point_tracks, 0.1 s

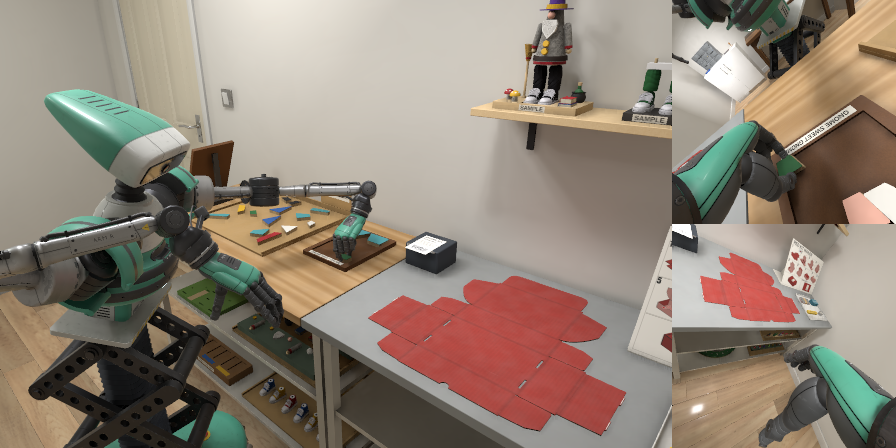R -167 168 894, 3 92 39, 100 -1 -6, 96, tips 15 -12 123, 21 106 124, 4 106 125, -13 107 122, -28 104 102. L 28 101 1531, 4 92 39, 69 -31 66, 12, tips 15 -29 124, 15 -65 125, 7 -45 63, -10 -43 56, -22 -42 51. Base. Camera 725, -3 -92 -39
0: (237.9, 255.9, 0.847)
1: (214.5, 313.5, 0.897)
2: (276.0, 313.4, 0.890)
3: (0.015, -0.012, 0.123)
4: (0.021, 0.106, 0.124)
5: (0.004, 0.106, 0.125)
6: (-0.013, 0.107, 0.122)
7: (-0.028, 0.104, 0.102)
10: (342.6, 219.9, 1.484)
11: (347.1, 252.9, 1.542)
12: (340.4, 256.3, 1.521)
13: (0.015, -0.029, 0.124)
14: (0.015, -0.065, 0.125)
15: (0.007, -0.045, 0.063)
16: (-0.010, -0.043, 0.056)
17: (-0.022, -0.042, 0.051)
base: (0.000, 0.000, 0.000)

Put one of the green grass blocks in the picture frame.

0: (237.8, 255.9, 0.847)
1: (214.5, 313.5, 0.897)
2: (276.0, 313.3, 0.890)
10: (342.6, 219.9, 1.484)
11: (347.3, 252.8, 1.542)
12: (340.3, 256.4, 1.520)
13: (0.014, -0.027, 0.124)
14: (0.015, -0.066, 0.125)
16: (-0.011, -0.043, 0.056)
17: (-0.021, -0.042, 0.051)
